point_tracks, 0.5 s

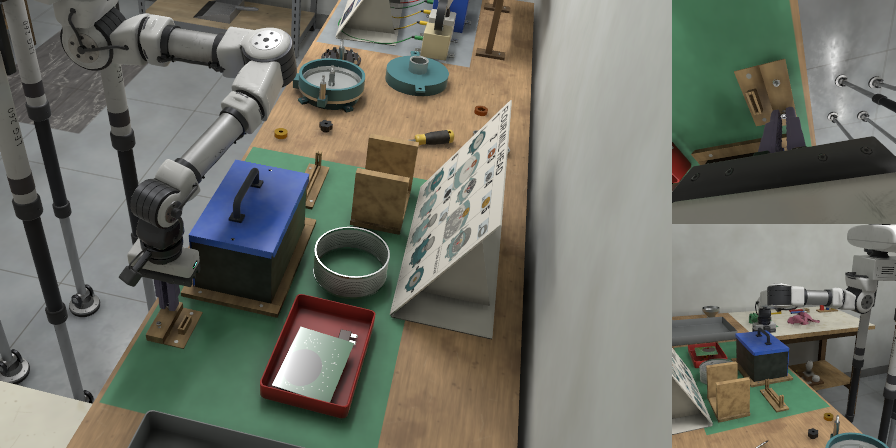R -300 139 1255, -7 77 63, -97 -19 13, 8. Base. Camera 967, 7 -77 -64
0: (162.1, 251.0, 1.179)
1: (175.2, 302.4, 1.253)
2: (160.5, 299.1, 1.257)
base: (0.000, 0.000, 0.000)

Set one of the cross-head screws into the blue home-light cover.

0: (157.0, 209.9, 1.122)
1: (168.8, 265.8, 1.197)
2: (157.8, 263.5, 1.199)
